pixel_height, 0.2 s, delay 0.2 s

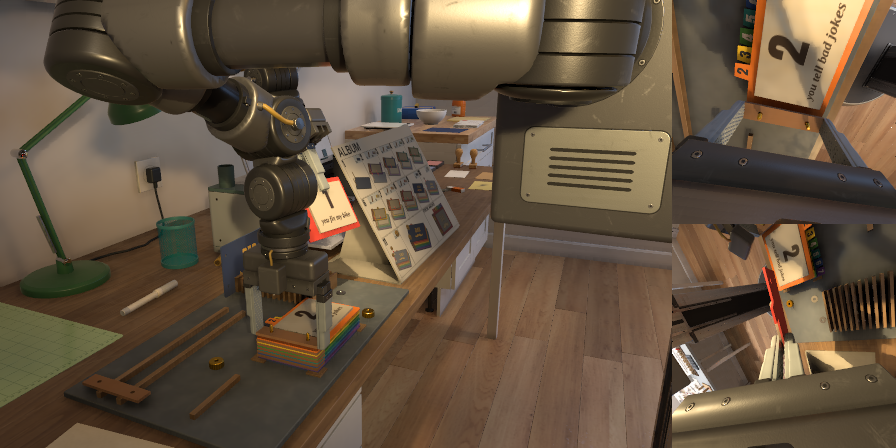R -34 200 892, 39 85 -35, -73 52 45, 5. L -75 363 679, 0 100 0, 90 0 -44, 99. Base. Camera 422, -1 29 96, 100 2 0

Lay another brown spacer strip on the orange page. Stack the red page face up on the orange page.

R318185222500500500495 L289332056500500500489 B500500500
